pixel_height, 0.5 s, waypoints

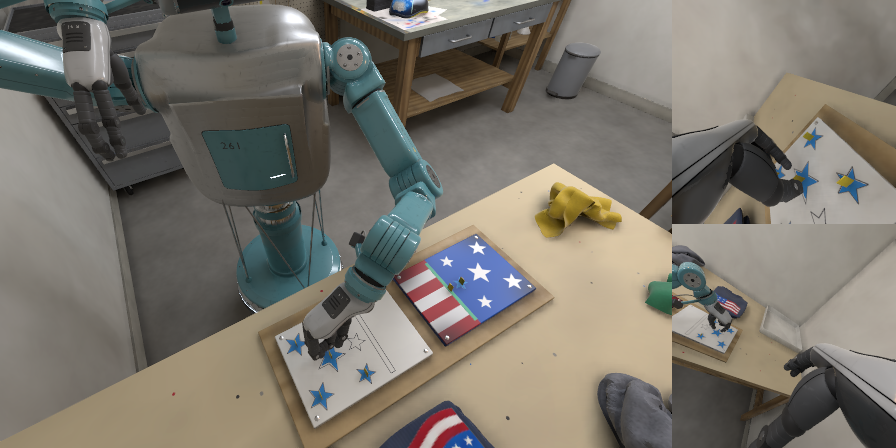R -319 261 432, 0 100 0, 12 0 -99, 96, tips 15 -12 123, 21 106 124, 4 106 125. L -26 559 211, 0 98 -20, 84 11 52, 10, tips 16 -27 125, 16 -61 126, 6 -44 74. Camera 615, -2 75 66, 100 2 0

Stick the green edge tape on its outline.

R127126353t500500500 L422292072481497490495t499494500i500500500m500500500
